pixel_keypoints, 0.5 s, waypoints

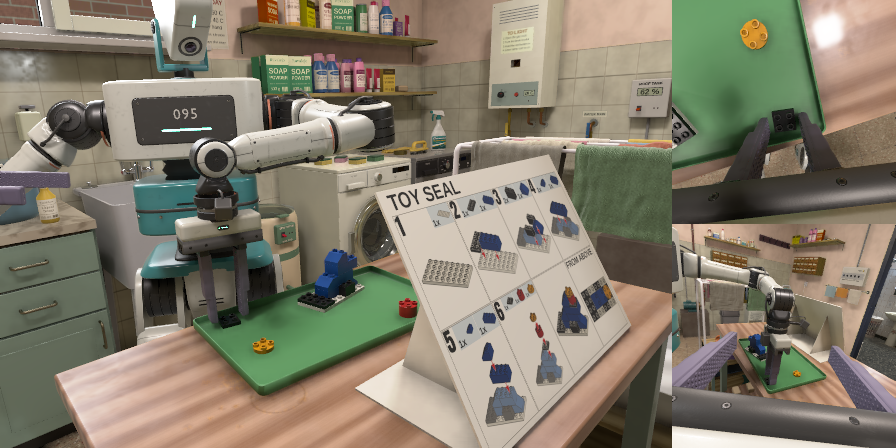R -438 -55 675, 99 0 13, 13 24 -96, 128. L -183 147 776, 4 97 25, -87 16 -47, 41. Base. Camera 358, -4 -97 -25

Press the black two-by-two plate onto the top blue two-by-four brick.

L386536504 B500500500
